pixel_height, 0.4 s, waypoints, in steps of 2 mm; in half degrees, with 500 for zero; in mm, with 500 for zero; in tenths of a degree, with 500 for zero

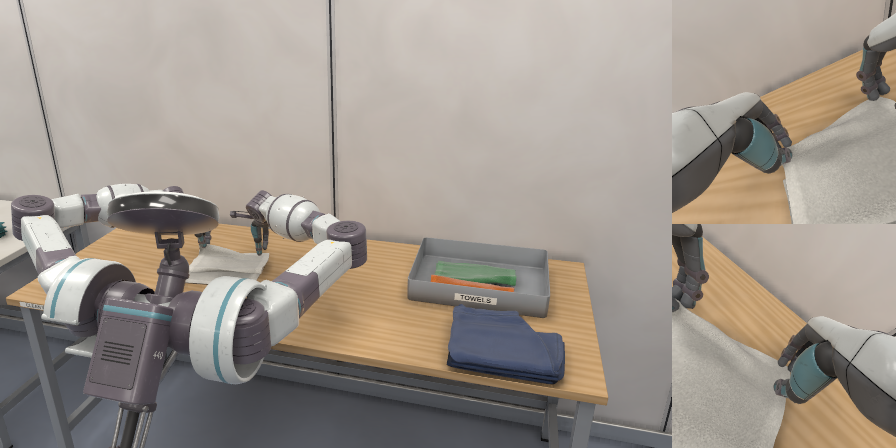R -305 948 1991, -7 100 3, 1 -3 100, 25, tips 21 36 153, 30 81 155, 6 81 154. L -517 929 2006, 9 99 4, -11 5 -99, 1, tips 23 -49 152, 30 -70 154, 6 -70 154. Base. Camera 1799, -1 40 92, 100 2 0

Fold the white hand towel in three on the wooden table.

R259250418500498500513t500492500i500508500m500507500 L204243432501498499499t500491497i500508497m500503498 B500500500
